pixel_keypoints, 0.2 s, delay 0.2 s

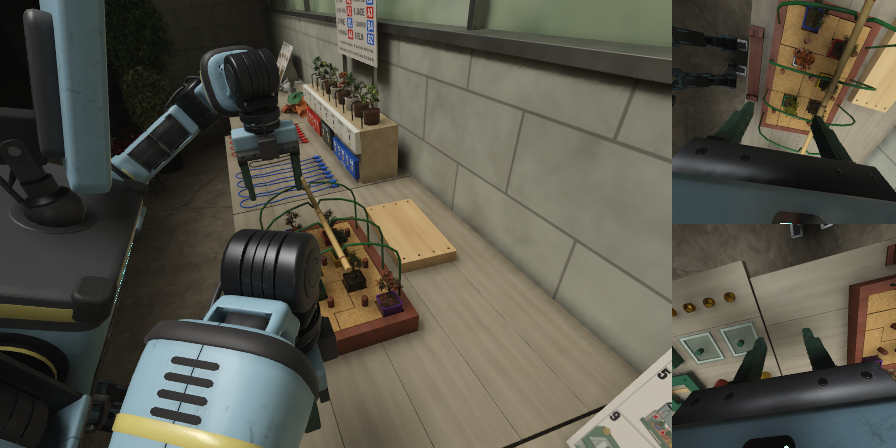R -38 212 424, 8 83 56, -29 -52 81, 51. L -118 -70 678, 9 83 55, 95 -23 20, 80. Base. Camera 601, -8 -83 -56

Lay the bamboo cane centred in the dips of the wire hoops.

done
